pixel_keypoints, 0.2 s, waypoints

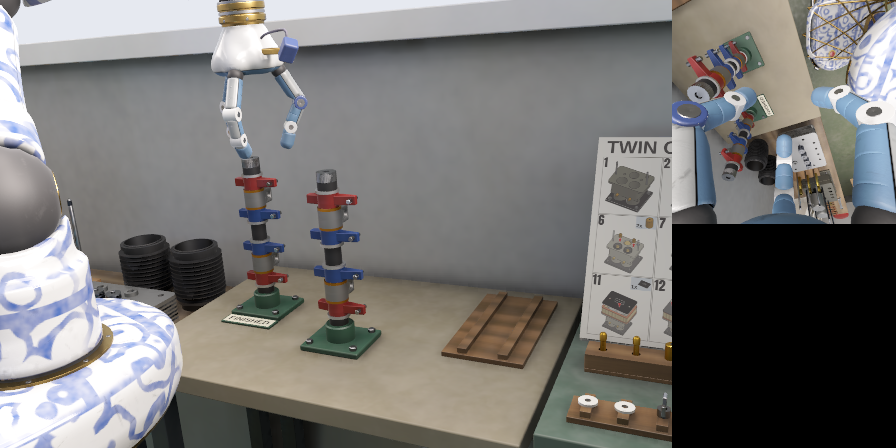R -104 -109 914, 9 96 27, -98 14 -16, 60, tips 0 -38 147, 33 19 147, -32 19 147. Base. Camera 1268, -9 -96 -28

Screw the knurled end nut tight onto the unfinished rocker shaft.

done
